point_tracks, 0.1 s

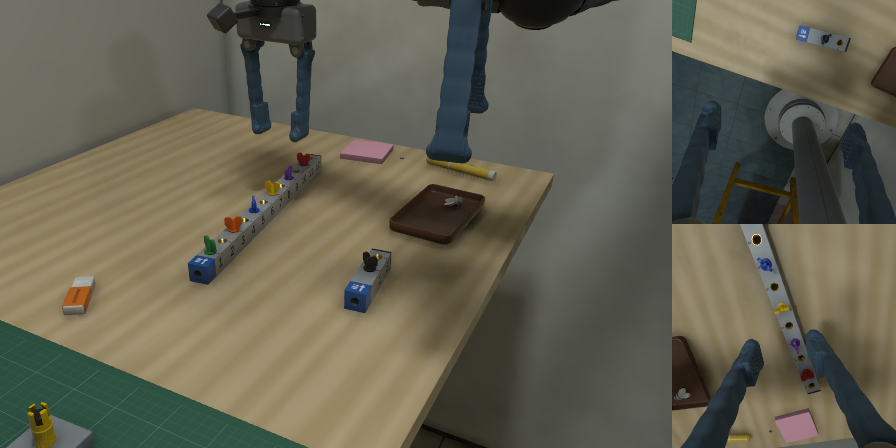R -78 -138 893, 0 89 46, -87 -23 44, 46. L 110 -91 567, -1 89 46, 30 -43 85, 124. Camera 1207, 1 -89 -46
0: (275.6, 36.0, 0.838)
1: (298.9, 128.0, 0.878)
2: (259.6, 120.3, 0.907)
10: (475.0, -24.0, 0.512)
11: (469.5, 98.9, 0.628)
12: (447.6, 147.6, 0.506)

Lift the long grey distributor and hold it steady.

0: (261.9, 69.3, 0.822)
1: (287.1, 160.6, 0.866)
2: (243.7, 153.7, 0.887)
